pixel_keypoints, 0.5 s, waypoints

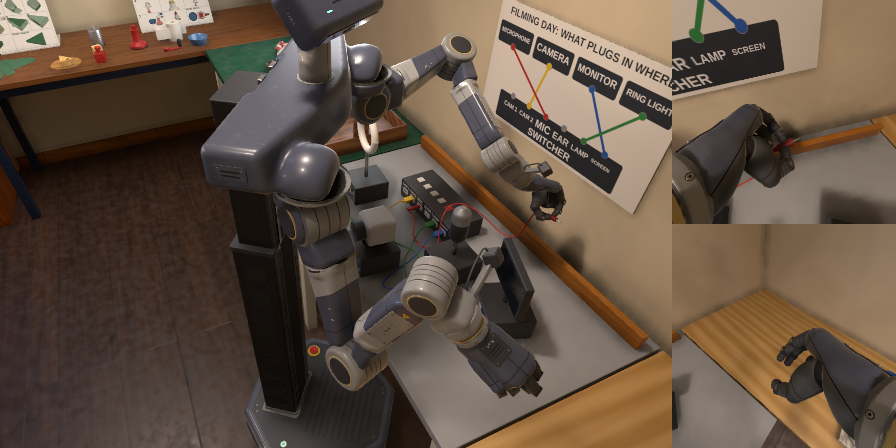R 284 234 773, 33 48 81, 66 50 -57, 29, tips 15 25 124, 23 69 126, 6 69 125, -10 40 66, -21 39 60. L 547 -12 1215, 27 92 29, -86 37 -35, 1, tips 18 -35 106, 18 -56 109, 7 -45 62, -10 -43 56, -22 -42 51. Base. Camera 1011, -1 -75 -67

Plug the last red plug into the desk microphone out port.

R671683501t500500500l500500500 L706425501711493502714490500t501494497i501506497m500500500r500500500l501500501 B481479543
